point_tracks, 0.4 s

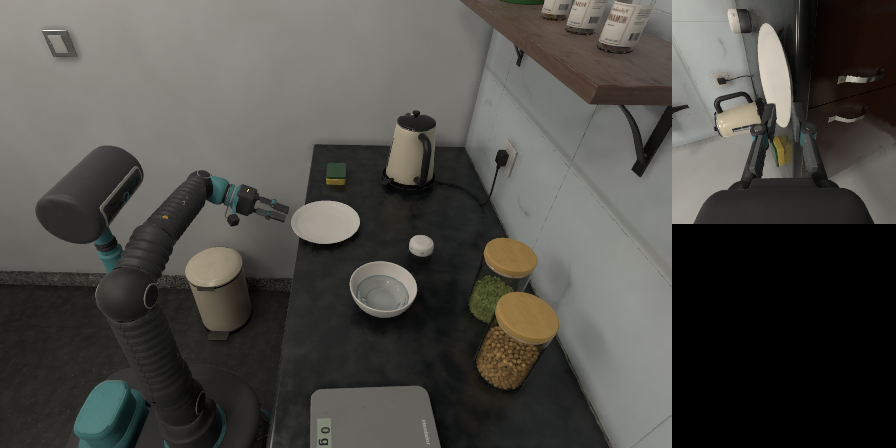R -156 -31 1096, 92 33 23, -40 70 59, 20. Camera 1593, 1 -77 -63
0: (240.2, 198.0, 1.069)
1: (283.1, 207.1, 1.084)
2: (278.7, 217.2, 1.108)

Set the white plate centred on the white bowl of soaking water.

0: (241.1, 201.8, 1.077)
1: (283.7, 210.8, 1.093)
2: (279.3, 220.8, 1.117)
